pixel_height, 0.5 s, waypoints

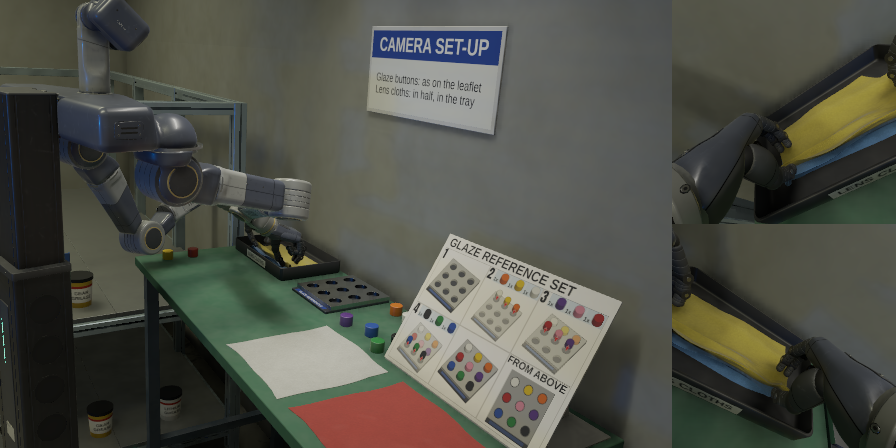R -102 589 1760, 13 98 17, 84 -20 50, 25, tips 16 27 124, 24 67 125, 6 67 126, -10 40 66, -21 39 60. L -201 588 1938, 21 98 4, -83 20 -53, 24, tips 15 -27 125, 24 -67 125, 6 -67 126, -10 -40 66, -22 -40 59. Base. Camera 627, 2 26 97, 100 -6 0

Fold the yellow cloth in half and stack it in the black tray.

R287249070494499512513t499493500i500507500m500507500r500500501l501500500 L259230070495501508510t500505500i500495500m500495500r500500500l500500500 B500500500
